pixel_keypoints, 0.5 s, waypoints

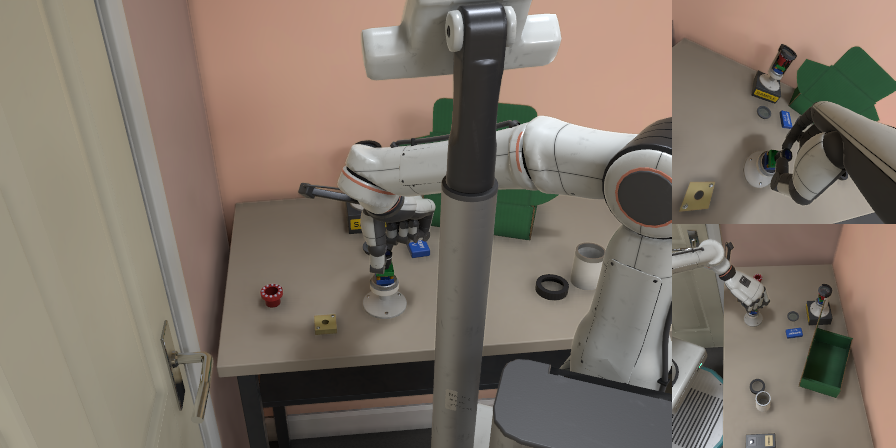R 91 67 1235, 4 83 56, 36 -54 76, 6, tips 25 47 154, 26 85 157, 9 64 89, -15 61 79, -31 60 72. Base. Camera 854, -5 -83 -56

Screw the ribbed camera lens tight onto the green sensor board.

R546473499542558505553555492t502515493i503483491m500500500r500500500l501499501 B500500500
